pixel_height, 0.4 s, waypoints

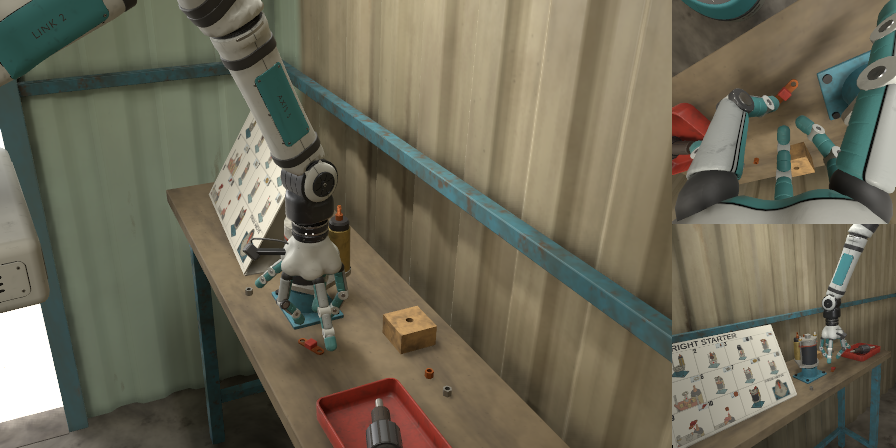R -42 682 1008, 0 100 -1, 82 0 57, 31, tips 0 -23 146, 113 -36 129, 14 19 147, -14 18 147, -111 -36 131. Camera 757, 0 45 89, 100 0 0

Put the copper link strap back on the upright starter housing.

R309336022501482500501t500500500i500500500m500500500r500501500l498500498
